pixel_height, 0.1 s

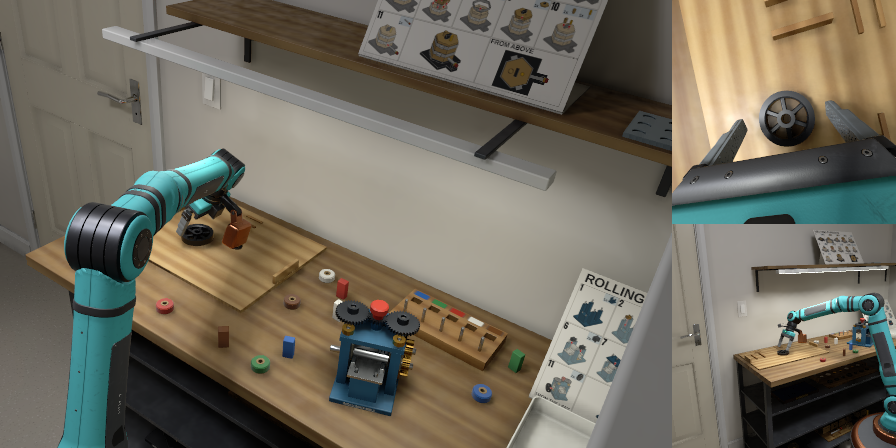R -294 952 1473, -37 89 26, 58 0 81, 110. Base. Camera 1014, 5 53 85, 100 -9 0

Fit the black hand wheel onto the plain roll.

R197221063 B500500500
